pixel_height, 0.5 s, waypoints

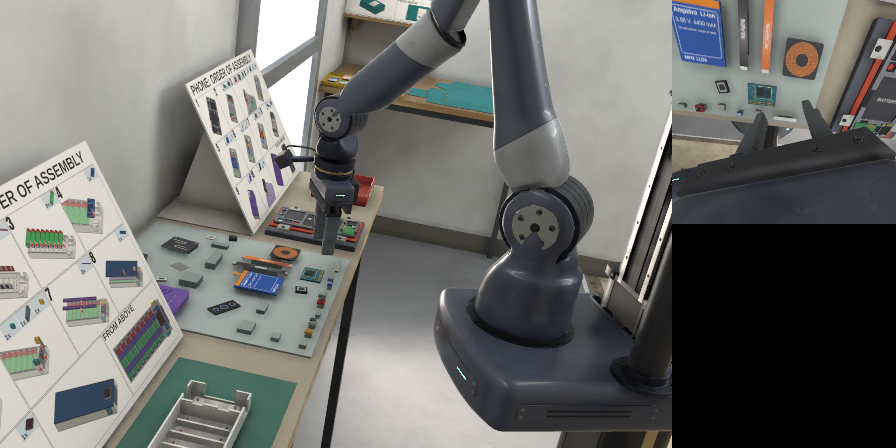R 51 530 1188, 0 100 1, -26 -1 97, 52. Base. Camera 584, 5 39 92, 99 -14 0

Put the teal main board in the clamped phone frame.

R313263022499546501500 B500500500
